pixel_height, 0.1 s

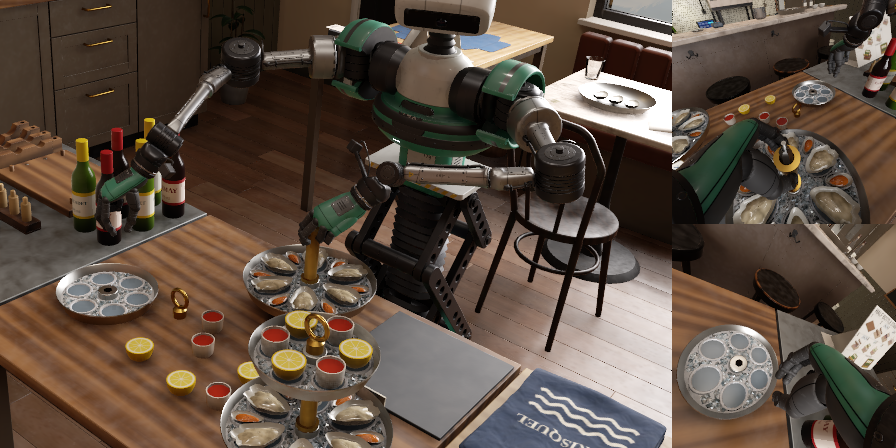R -389 924 1656, 1 100 1, -92 1 -39, 16, tips 15 31 124, 24 62 125, 7 62 125, -10 40 66, -21 39 60. L 35 872 1602, -28 88 39, 79 -2 62, 29, tips 15 -23 125, 24 -67 126, 6 -67 125, -10 -43 56, -22 -41 51. Base. Camera 1061, 4 46 88, 100 -9 0

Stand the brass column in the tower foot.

R119227137500500500501t500500500i501500500m500500500r500500500l500500500 L313234190500500500519t500509500i500488499m500489500r500502504l500502504 B500500500
